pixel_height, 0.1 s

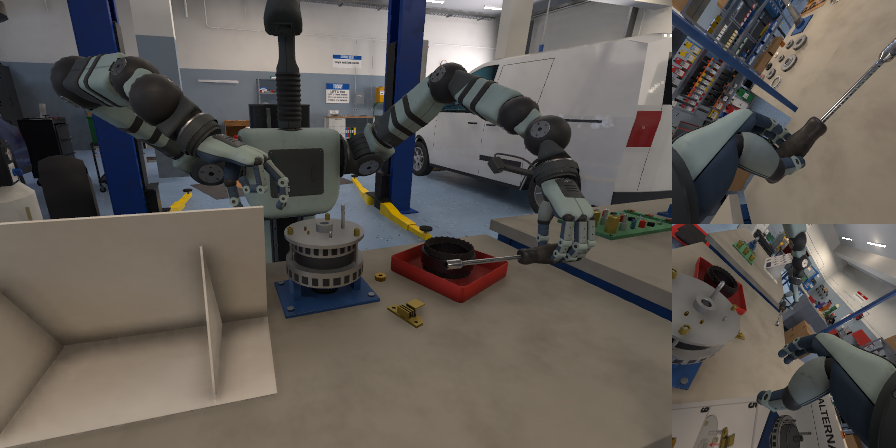R -116 143 502, 22 98 -3, 97 -22 -10, 53, tips 13 7 104, 20 72 105, 6 72 106, -8 34 55. L 354 220 507, -5 100 -1, -8 0 100, 23, tips 14 -20 104, 18 -56 106, 3 -57 105, -10 -56 101. Base. Camera 384, 0 33 95, 100 -1 0

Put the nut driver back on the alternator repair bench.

R259204241500500500501t500500500i500500500m500500500r500500499 L566279122499497501485t503467486i499519493m500508498r500504499 B500500500
